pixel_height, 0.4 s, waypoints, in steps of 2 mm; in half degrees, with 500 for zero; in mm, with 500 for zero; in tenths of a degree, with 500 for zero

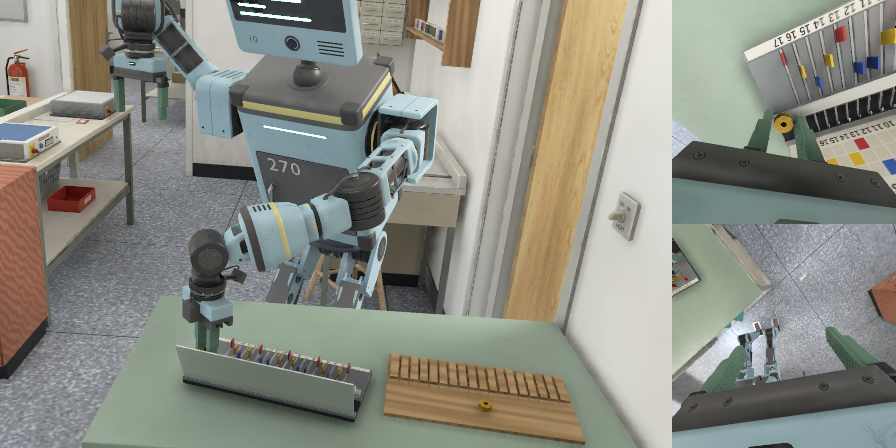R -424 307 1462, 0 100 0, -90 0 43, 110. L -200 690 1084, -1 100 -1, 65 -1 -76, 30. Base. Camera 1477, 3 35 94, 100 -8 0

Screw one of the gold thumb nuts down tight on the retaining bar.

R140109585 L205348394500400501500
